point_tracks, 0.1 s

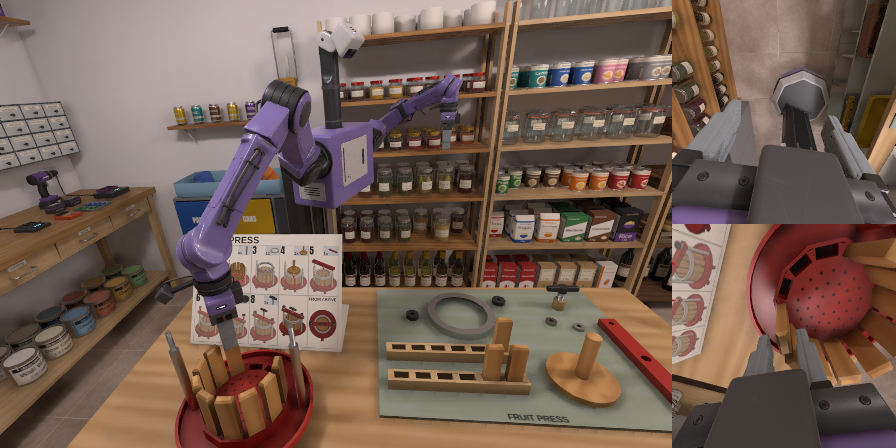R -224 233 655, 6 91 40, 48 32 -82, 29. L 440 -321 1264, 7 91 40, -29 40 -87, 94. Base. Camera 625, -7 -91 -40
0: (214.6, 287.3, 0.608)
1: (224.8, 328.5, 0.675)
2: (229.6, 342.9, 0.635)
10: (447.0, 111.2, 1.216)
11: (445.1, 145.5, 1.215)
12: (444.6, 140.3, 1.314)
base: (0.000, 0.000, 0.000)

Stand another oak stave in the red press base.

0: (209.2, 266.5, 0.589)
1: (220.3, 310.8, 0.657)
2: (224.9, 324.6, 0.618)
10: (447.1, 111.2, 1.217)
11: (445.1, 145.5, 1.215)
12: (444.6, 140.3, 1.315)
